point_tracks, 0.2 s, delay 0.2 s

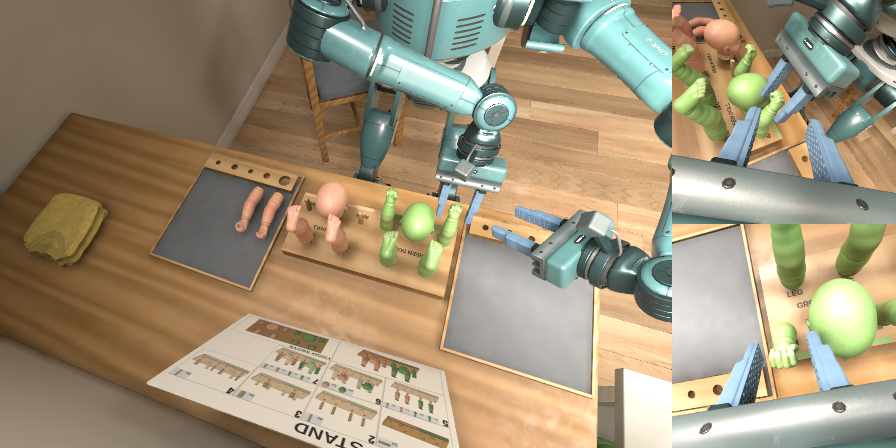R 232 -21 680, -7 78 62, -95 -25 20, 45. L 289 -1 571, -50 -37 78, 79 -57 23, 46. Base. Camera 755, -8 -44 -90
0: (473.2, 156.8, 0.606)
1: (470.5, 216.1, 0.673)
2: (437.0, 208.2, 0.686)
10: (588.6, 254.7, 0.477)
11: (524.0, 210.9, 0.579)
12: (496.9, 234.0, 0.564)
base: (0.000, 0.000, 0.000)

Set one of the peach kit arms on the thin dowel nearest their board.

0: (459.3, 122.5, 0.568)
1: (455.5, 187.4, 0.642)
2: (421.0, 178.5, 0.653)
10: (588.6, 254.6, 0.477)
11: (523.9, 210.9, 0.579)
12: (496.9, 234.0, 0.564)
